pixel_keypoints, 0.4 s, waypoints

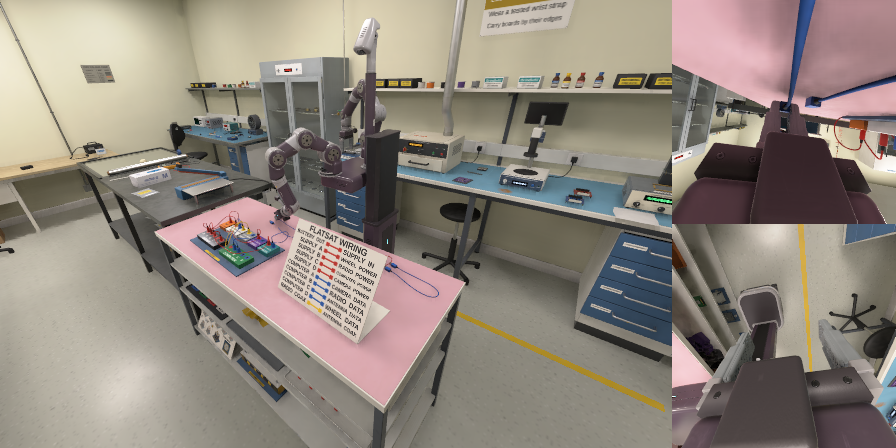R 74 -523 1947, 3 88 47, 64 -38 67, 94. L -345 -40 1668, -52 24 82, -75 34 -57, 14. Base. Camera 773, -3 -88 -47

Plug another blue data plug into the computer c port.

R509360500504389500514384500 L448473491440482494442481488 B500500500
